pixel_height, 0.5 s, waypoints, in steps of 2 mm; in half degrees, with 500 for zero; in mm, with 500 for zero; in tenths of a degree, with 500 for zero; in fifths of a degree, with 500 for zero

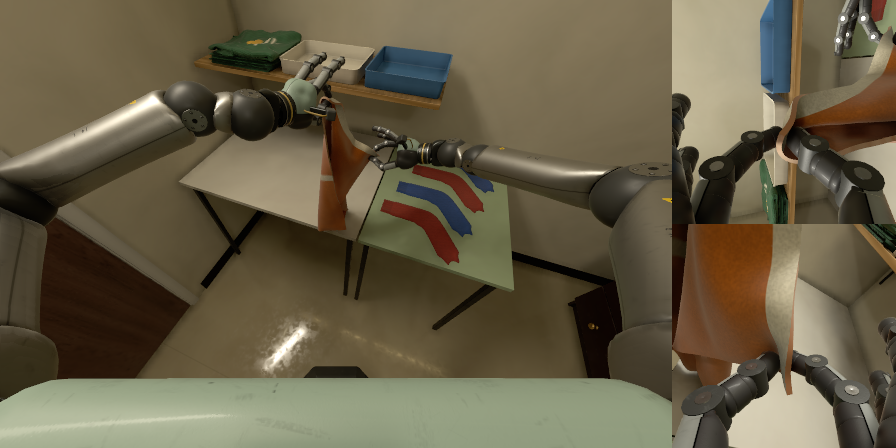R 125 470 640, -83 35 44, 20 -56 81, 0, tips 0 -11 146, 23 78 145, 0 7 148, -23 78 145. L -23 259 564, 51 26 82, -15 97 -21, 0, tips 0 10 146, 23 -78 145, 0 -6 148, -23 -78 145. Base. Head 0 53. Camera 1546, 0 80 60, 100 0 0

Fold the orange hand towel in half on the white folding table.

R381136563534516481499t500535477i500500500m500451459r500500500 L319100644505497500501t500466476i500500500m500548458r500499500 B500500500 E499500
